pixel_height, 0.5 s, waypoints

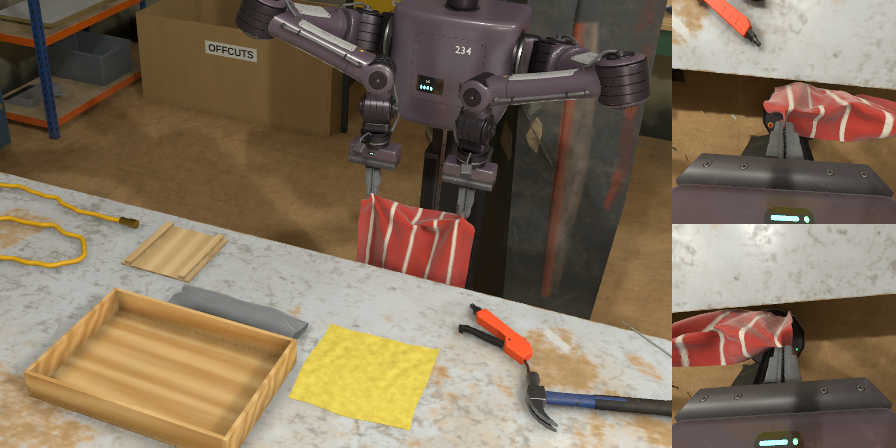R 117 945 1683, 0 100 0, -93 0 37, 2. L 320 945 1602, 0 100 0, -93 0 37, 3. Base. Camera 1114, 2 53 85, 100 -3 0

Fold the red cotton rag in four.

R363213118499500500502 L455234118500500500502 B500500500
